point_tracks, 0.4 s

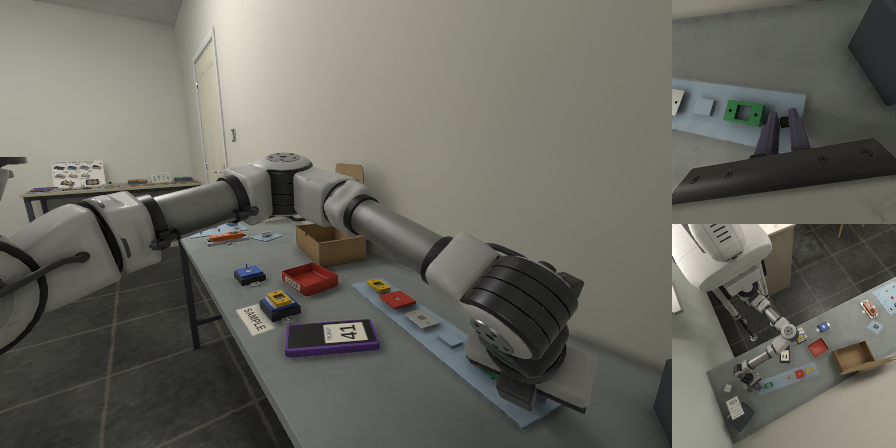R 251 210 389, 45 64 62, 72 15 -68, 15. Camera 328, -2 -97 -24
0: (523.0, 350.5, 0.315)
1: (514.1, 378.5, 0.401)
2: (545.0, 392.3, 0.378)

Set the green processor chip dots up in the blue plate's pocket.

0: (511.2, 321.6, 0.317)
1: (504.2, 355.5, 0.403)
2: (533.3, 367.1, 0.381)
